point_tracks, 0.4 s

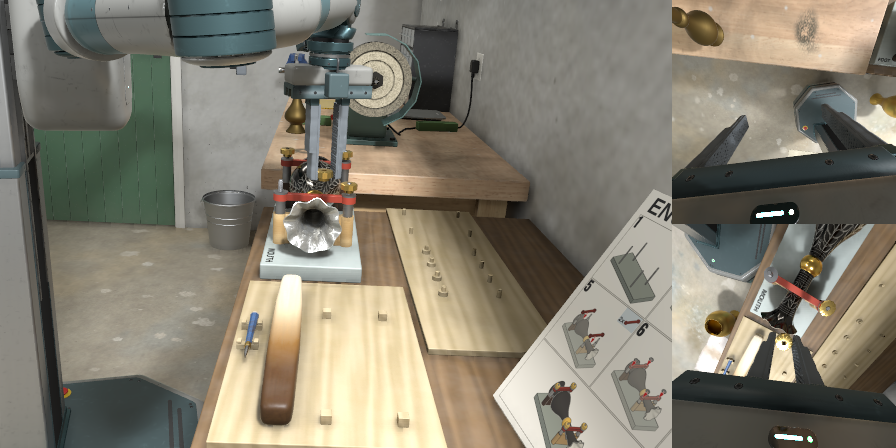R -19 -85 1012, -5 94 33, 93 -7 36, 29. L -248 -396 1585, -6 94 33, 27 33 -91, 128. Base. Camera 1237, 5 -94 -33
0: (326.8, 94.6, 0.972)
1: (308.8, 170.7, 1.003)
2: (337.1, 169.4, 1.021)
10: (236.9, 16.0, 1.546)
11: (240.5, 69.2, 1.518)
12: (233.2, 63.1, 1.652)
base: (0.000, 0.000, 0.000)

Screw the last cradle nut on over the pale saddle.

0: (304.3, 90.0, 1.008)
1: (296.8, 163.7, 1.041)
2: (306.5, 162.1, 1.055)
10: (236.8, 16.1, 1.547)
11: (240.4, 69.3, 1.519)
12: (233.1, 63.3, 1.653)
